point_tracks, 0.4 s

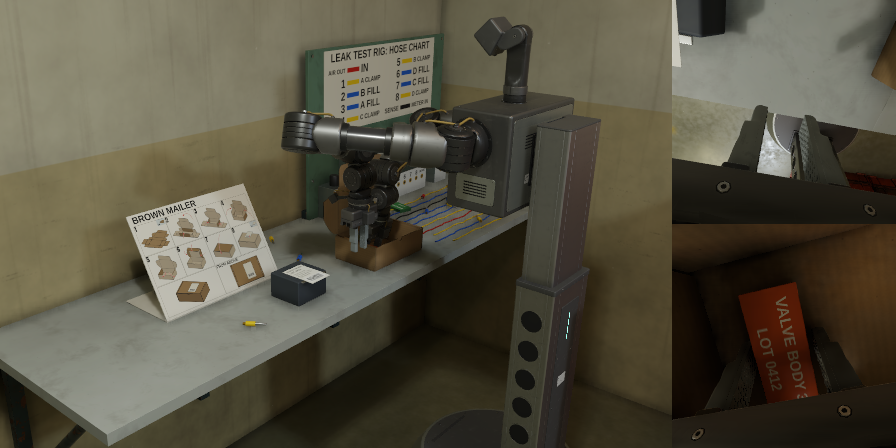R 110 92 2374, -19 86 48, 66 -25 70, 50. L 66 63 2125, 0 94 34, 67 -25 70, 30. Base. Camera 1721, 1 -94 -34
0: (376.7, 219.5, 2.316)
1: (362.0, 254.2, 2.349)
2: (375.5, 248.2, 2.398)
10: (358.4, 205.6, 2.084)
11: (363.4, 242.4, 2.142)
12: (352.1, 247.1, 2.107)
base: (0.000, 0.000, 0.000)

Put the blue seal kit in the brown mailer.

0: (377.4, 219.4, 2.317)
1: (362.5, 254.1, 2.351)
2: (376.1, 248.2, 2.400)
10: (358.5, 205.5, 2.084)
11: (363.4, 242.3, 2.142)
12: (352.2, 247.0, 2.107)
